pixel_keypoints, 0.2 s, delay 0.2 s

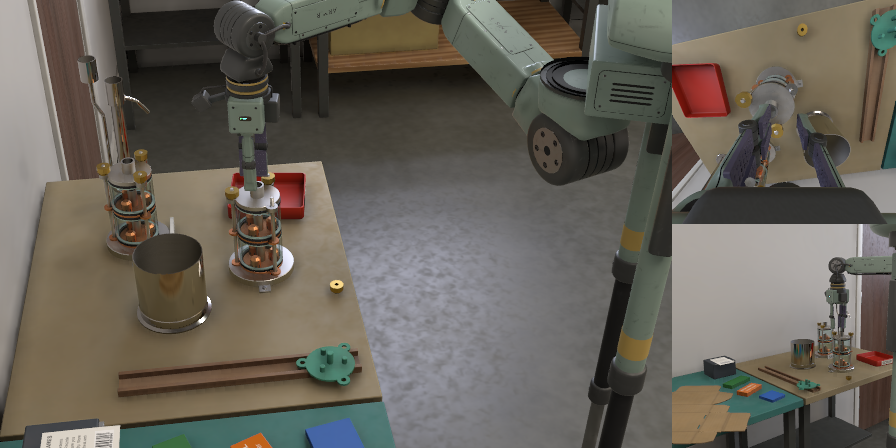R -135 -82 1566, -1 82 57, -4 57 -82, 34. Base. Camera 1026, 0 -82 -57

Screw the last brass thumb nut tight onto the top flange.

R466339484459427483477450487 B500500500
